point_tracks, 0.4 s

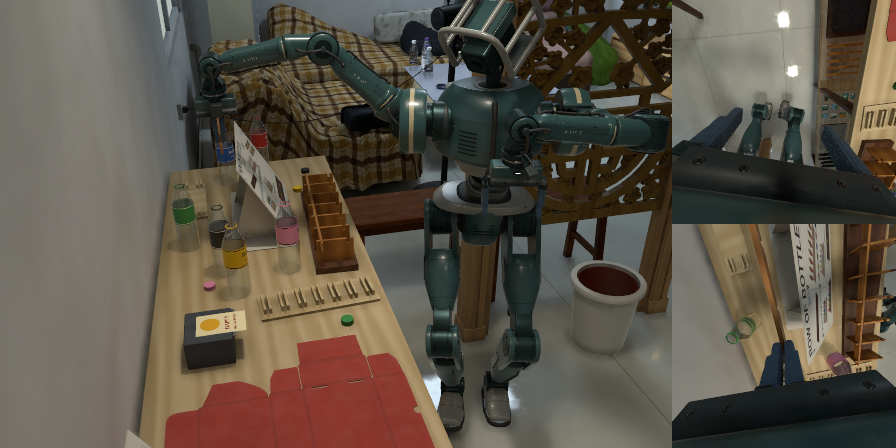R -328 -244 1790, 3 85 52, 98 -13 16, 5. L 408 -31 1471, 4 88 48, -99 -3 13, 110. Base. Camera 971, -4 -88 -48
0: (213.6, 96.1, 1.728)
1: (214.7, 137.1, 1.788)
2: (223.6, 136.2, 1.792)
10: (515.4, 162.2, 1.413)
11: (481.9, 209.2, 1.479)
12: (539.4, 210.5, 1.462)
base: (0.000, 0.000, 0.000)

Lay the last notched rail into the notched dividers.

0: (213.7, 96.0, 1.727)
1: (215.6, 136.9, 1.789)
2: (222.8, 136.1, 1.792)
10: (515.6, 162.3, 1.413)
11: (482.0, 209.2, 1.479)
12: (539.5, 210.6, 1.462)
base: (0.061, 0.064, -0.010)
